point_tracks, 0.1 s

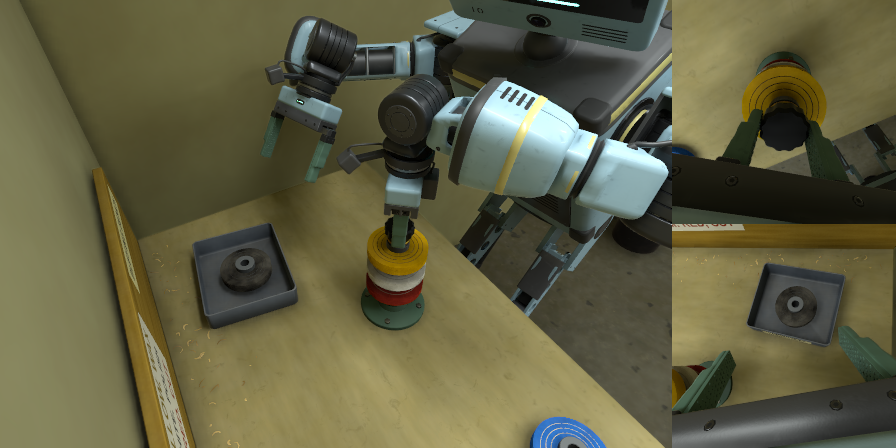R -85 -111 778, -37 89 26, -72 -45 53, 110. L 103 7 690, 3 73 68, 22 -67 71, 45. Camera 675, -3 -73 -68
0: (311.3, 96.6, 0.747)
1: (312.9, 175.4, 0.744)
2: (264.6, 148.5, 0.812)
10: (406.3, 165.5, 0.608)
11: (402.0, 213.8, 0.713)
12: (397.3, 241.6, 0.667)

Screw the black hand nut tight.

0: (310.8, 96.5, 0.748)
1: (312.5, 175.2, 0.745)
2: (264.2, 148.4, 0.813)
10: (404.6, 165.0, 0.611)
11: (407.9, 218.4, 0.707)
12: (388.3, 236.2, 0.677)
